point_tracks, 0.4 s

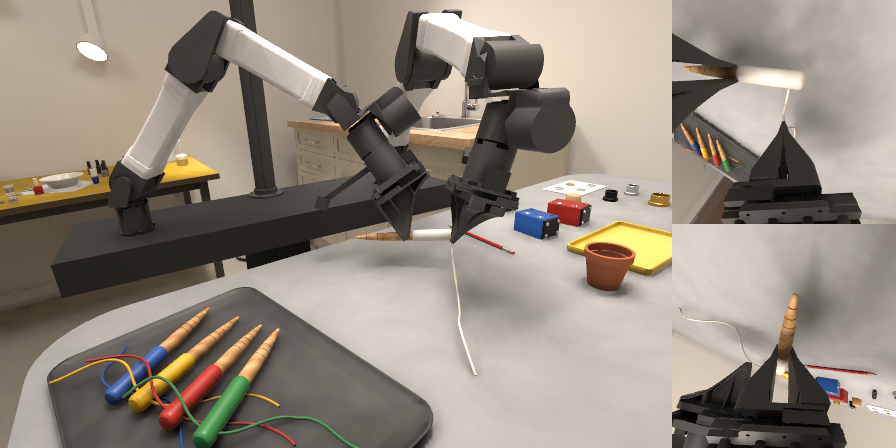R 117 17 667, 57 82 -3, 20 -10 97, 15. L 183 19 592, -25 94 22, 97 26 0, 0. Camera 312, -6 -94 -34
0: (362.5, 176.7, 0.671)
1: (401.8, 233.8, 0.650)
2: (402.4, 231.3, 0.684)
10: (478.8, 159.3, 0.566)
11: (459.3, 236.7, 0.592)
12: (446.9, 233.4, 0.592)

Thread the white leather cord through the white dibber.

0: (360.4, 177.6, 0.664)
1: (399.7, 235.3, 0.646)
2: (400.2, 233.1, 0.676)
10: (478.8, 159.2, 0.566)
11: (459.4, 236.6, 0.592)
12: (446.9, 233.3, 0.592)
